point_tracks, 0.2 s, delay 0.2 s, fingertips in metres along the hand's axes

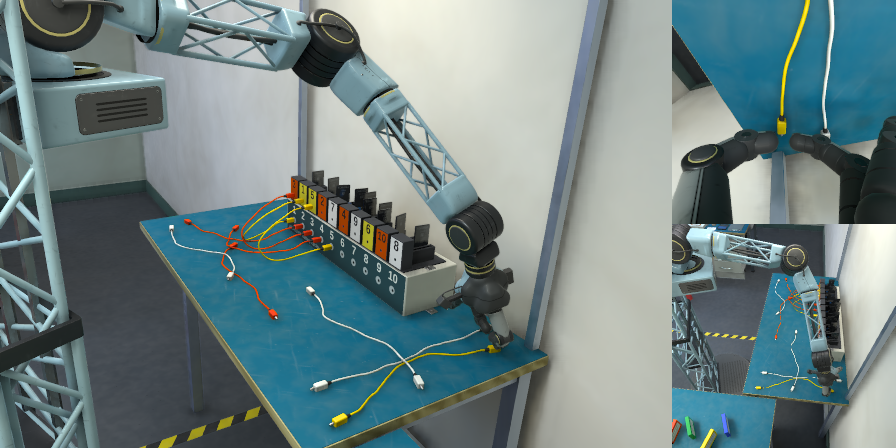R 333 240 1198, 25 84 48, -25 -43 87, 13, tips 0 -19 158, 30 125 157, 0 17 160, -30 124 157. Camera 1493, 4 -93 -37
0: (483.0, 290.9, 1.140)
1: (493.4, 339.0, 1.184)
2: (485.9, 329.8, 1.213)
3 thumb: (0.000, -0.019, 0.158)
4 index: (0.030, 0.125, 0.157)
5 middle: (0.000, 0.017, 0.160)
6 ring: (-0.030, 0.124, 0.157)

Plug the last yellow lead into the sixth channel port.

0: (477.5, 298.6, 1.136)
1: (492.1, 342.5, 1.187)
2: (484.2, 332.8, 1.215)
3 thumb: (0.000, -0.020, 0.158)
